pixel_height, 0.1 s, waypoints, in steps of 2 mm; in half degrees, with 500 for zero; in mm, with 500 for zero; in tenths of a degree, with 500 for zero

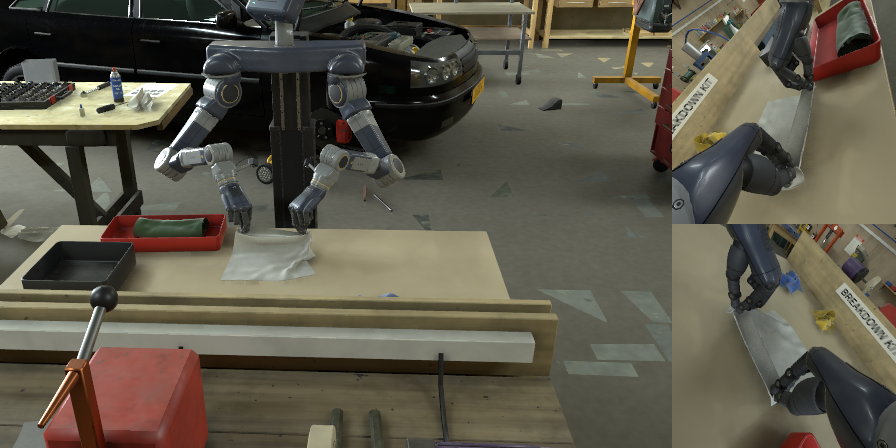R -287 858 1800, 0 100 0, 53 -1 -85, 0, tips 15 41 125, 26 46 124, 8 51 125, -10 43 56, -22 42 51. L -110 859 1791, 0 100 0, 80 0 60, 0, tips 18 -39 124, 23 -50 126, 6 -47 126, -10 -42 56, -22 -41 51. Base. Camera 1744, 0 43 90, 100 1 0

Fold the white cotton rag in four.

R245230433500500501500t504529486i494489495m496488493r500499500l500500500 L302230433500500500500t501471487i497515493m498514491r500500500l500500500 B500501500
